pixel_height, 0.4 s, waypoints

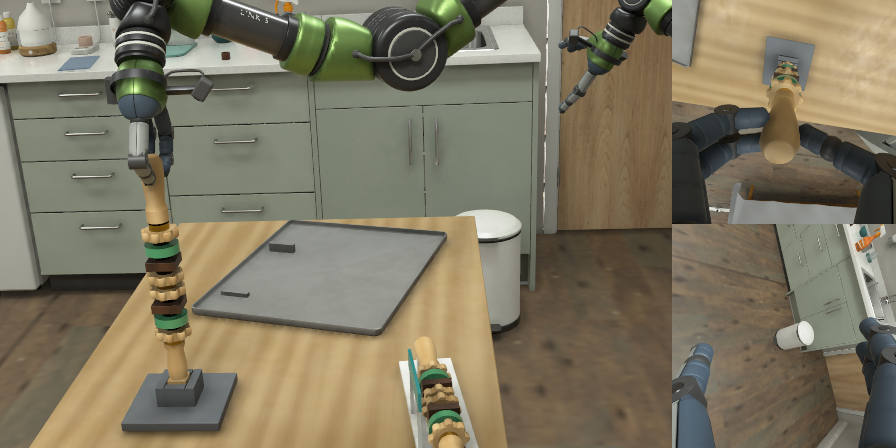R 457 434 1960, -45 54 71, 19 -72 67, 126, tips 0 -75 146, 12 74 147, -12 74 147. L -249 352 1120, -2 100 3, -2 3 -100, 20, tips 0 18 128, 12 -20 130, -12 -20 130. Base. Camera 675, -2 35 94, 100 6 0

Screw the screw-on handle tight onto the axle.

R566075241500500500500t500500500i500500500m500500500 L152180324500512500485t500480487i500518491m500517492 B500500500
